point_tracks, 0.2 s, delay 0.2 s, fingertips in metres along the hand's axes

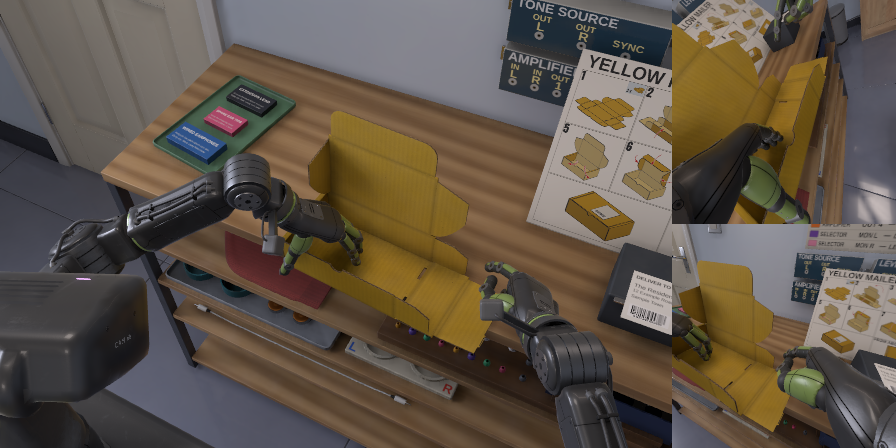R 214 125 977, -40 31 86, 38 -80 46, 0, tips 33 81 93, 29 113 120, 5 40 65, -10 36 64, -23 37 58. L -25 65 1115, -3 66 75, -97 16 -17, 96, tips 15 12 123, 21 -106 124, 4 -107 125, -13 -107 122, -28 -103 103. Base. Camera 1704, -6 -64 -76
0: (538.7, 291.1, 0.873)
1: (482.1, 315.8, 0.972)
2: (486.0, 303.8, 0.981)
3 thumb: (0.033, 0.081, 0.093)
4 index: (0.029, 0.113, 0.120)
5 middle: (0.005, 0.040, 0.065)
6 ring: (-0.010, 0.036, 0.064)
7 little: (-0.023, 0.037, 0.058)
10: (320.4, 213.2, 1.025)
11: (284.8, 268.3, 1.105)
12: (353.9, 256.6, 1.125)
13 thumb: (0.015, 0.012, 0.123)
14 index: (0.021, -0.106, 0.124)
15 middle: (0.004, -0.107, 0.125)
16 ring: (-0.013, -0.107, 0.122)
17 little: (-0.028, -0.103, 0.103)
base: (0.000, 0.000, 0.000)

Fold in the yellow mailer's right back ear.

0: (537.2, 277.1, 0.916)
1: (482.3, 304.3, 1.013)
2: (486.0, 293.1, 1.023)
3 thumb: (0.033, 0.078, 0.095)
4 index: (0.029, 0.110, 0.121)
5 middle: (0.005, 0.041, 0.064)
6 ring: (-0.010, 0.037, 0.059)
7 little: (-0.022, 0.038, 0.055)
10: (320.3, 217.9, 1.034)
11: (285.0, 272.3, 1.114)
12: (353.6, 260.6, 1.133)
17 little: (-0.028, -0.104, 0.103)
